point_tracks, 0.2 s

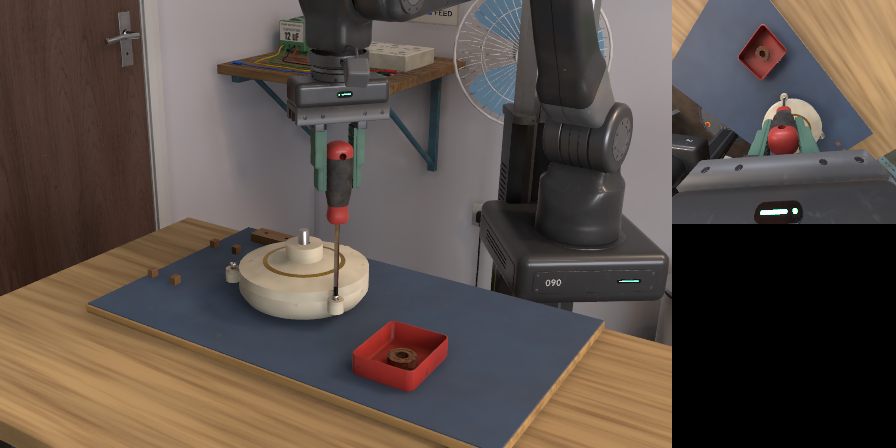R 2 -55 1016, -1 93 36, -95 10 -29, 31. Camera 529, 1 -93 -36
0: (337.2, 77.1, 0.972)
1: (356.8, 175.2, 1.023)
2: (315.7, 179.0, 1.009)

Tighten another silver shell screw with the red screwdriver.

0: (338.0, 71.8, 0.970)
1: (352.3, 169.7, 1.024)
2: (321.5, 174.5, 1.005)
